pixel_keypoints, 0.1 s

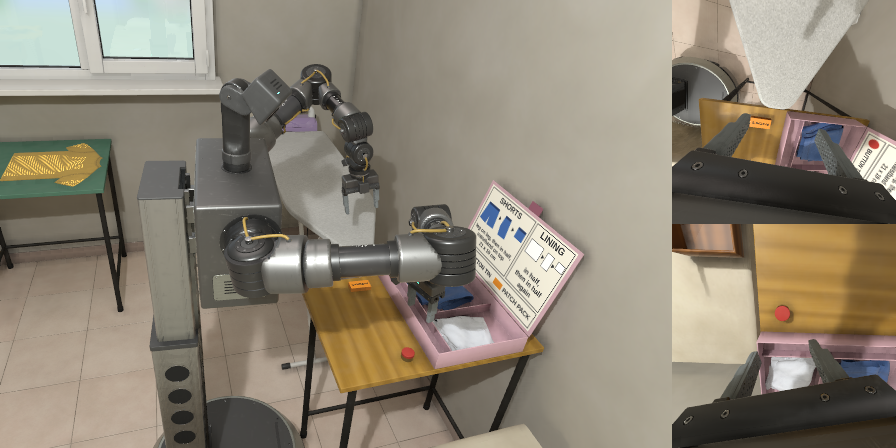R 230 231 1322, 0 84 55, -54 -46 71, 67. L 85 -57 1621, 7 82 57, 96 -22 18, 90. Base. Camera 1049, 9 -84 -53

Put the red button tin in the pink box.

R587577494590645492573614496 L520420504537463504503472502 B500500500
